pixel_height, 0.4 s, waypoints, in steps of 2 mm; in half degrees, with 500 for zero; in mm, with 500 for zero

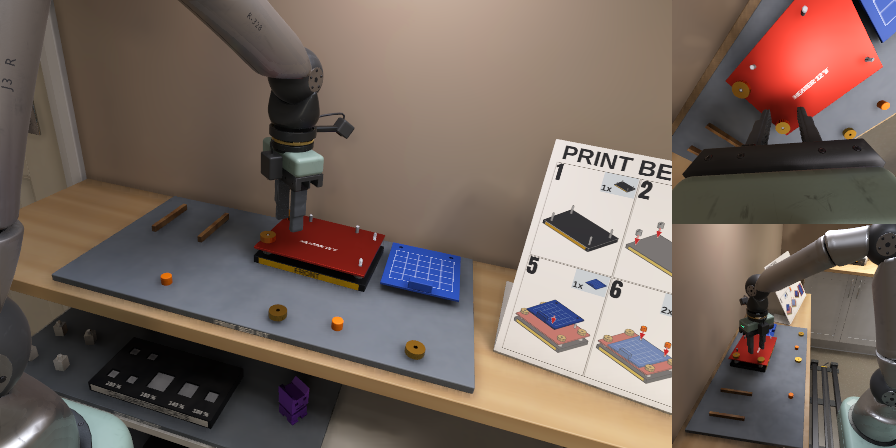R -47 326 630, 0 100 0, 56 0 -83, 37. Camera 1261, 4 46 88, 100 -9 0

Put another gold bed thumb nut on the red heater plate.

R280265465500445500504
